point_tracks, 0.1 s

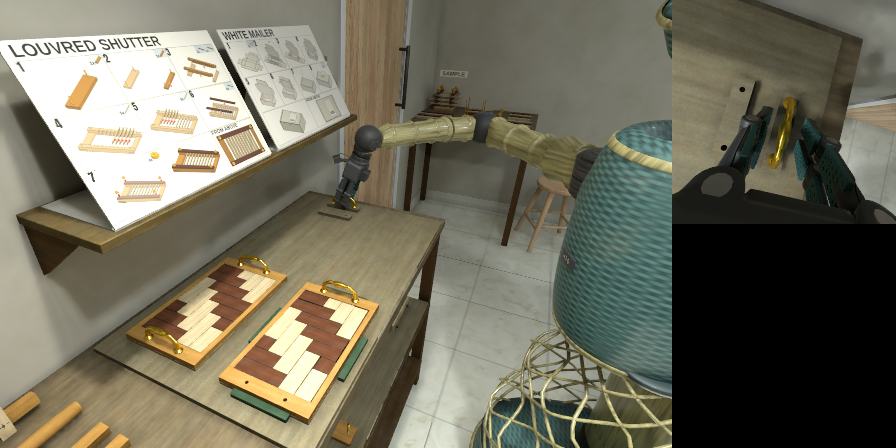R 31 -98 1399, -31 75 58, 45 -42 79, 40. Camera 634, 0 -88 -47
0: (355.3, 166.8, 1.329)
1: (340.0, 198.4, 1.375)
2: (347.3, 192.1, 1.423)

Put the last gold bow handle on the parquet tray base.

0: (355.3, 166.7, 1.329)
1: (342.5, 196.3, 1.391)
2: (344.9, 194.2, 1.406)
